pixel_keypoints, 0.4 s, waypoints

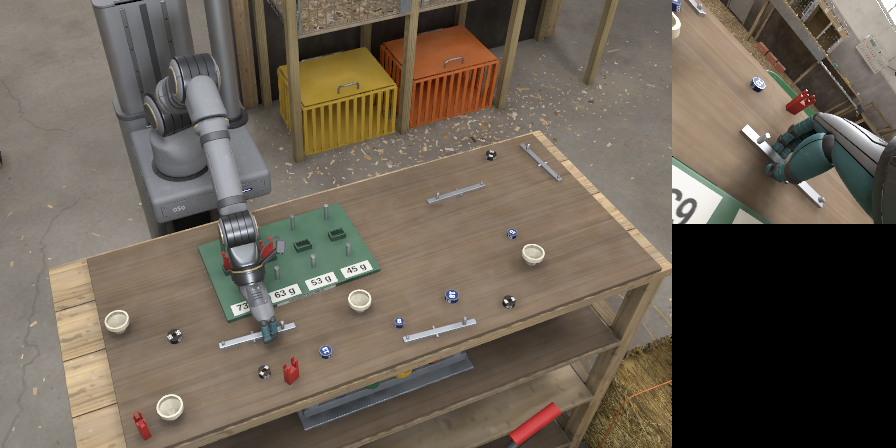R -135 210 1382, 1 70 71, 32 67 -67, 16, tips 13 22 105, 20 51 106, 5 51 106. Base. Camera 1160, -1 -70 -72

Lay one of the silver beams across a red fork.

R426601501429653497432665505t500512499i500491500m500492500 B500500500
